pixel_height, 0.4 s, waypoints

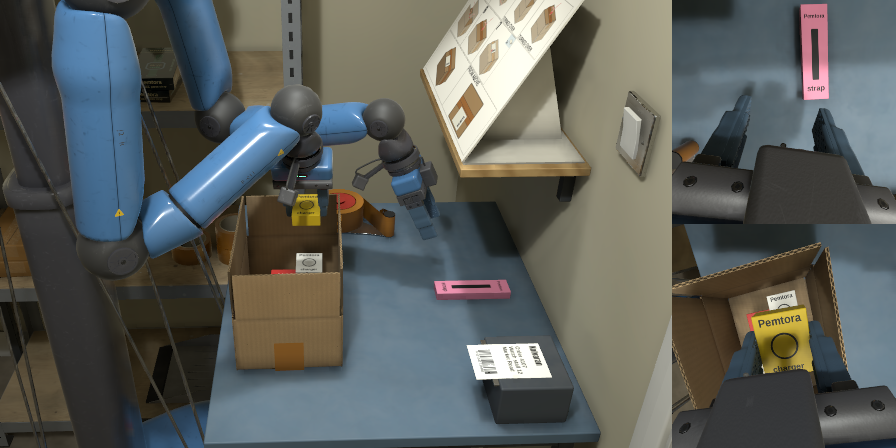R -46 615 1048, 4 93 36, 100 -3 -3, 46. L 181 708 1150, 42 90 -6, -18 2 -98, 62. Base. Camera 834, 0 53 85, 100 -1 0

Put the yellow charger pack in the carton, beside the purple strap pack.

R277244128487496520490 L445245094502496502500 B500500500
